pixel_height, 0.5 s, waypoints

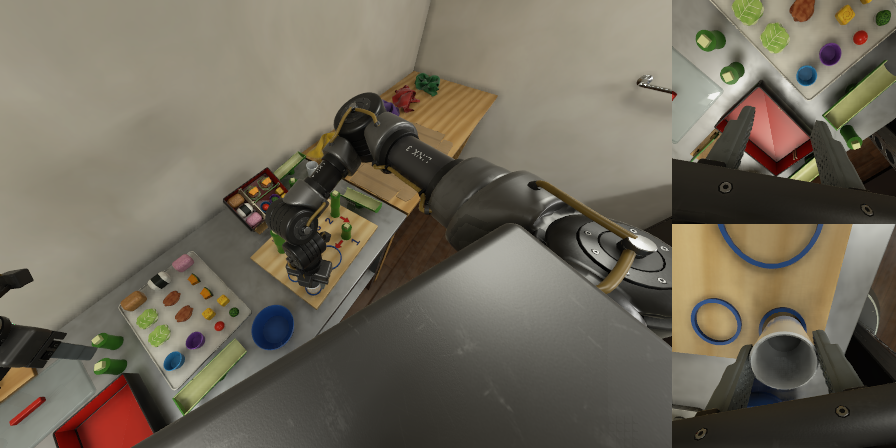R -69 639 238, 0 100 0, 97 0 -26, 53. L -475 457 42, 0 100 0, 99 0 -10, 54. Base. Camera 712, 0 82 57, 100 0 0

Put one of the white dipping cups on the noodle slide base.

R312282060500500500494 L068350255 B500500500
